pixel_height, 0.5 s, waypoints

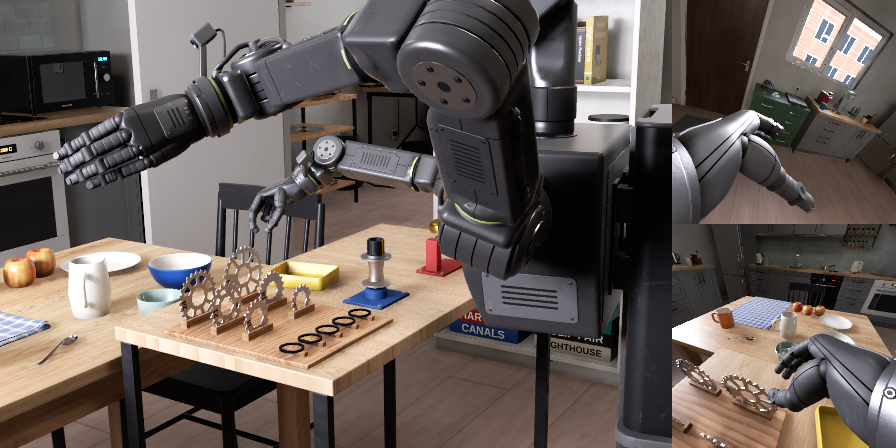R -159 426 1784, -34 80 -49, -83 -1 56, 20, tips 13 22 104, 20 54 105, 5 55 105, -9 33 56, -18 32 50. L -260 144 970, -83 45 33, 37 0 93, 81, tips 13 10 103, 18 -89 104, 3 -89 105, -11 -90 102, -24 -88 86. Base. Camera 567, -1 23 97, 100 3 0

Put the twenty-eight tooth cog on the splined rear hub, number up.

R257236122501500500499t499502500i500501500m500500500r500500499l501500499 L095149424500500500500 B500500500
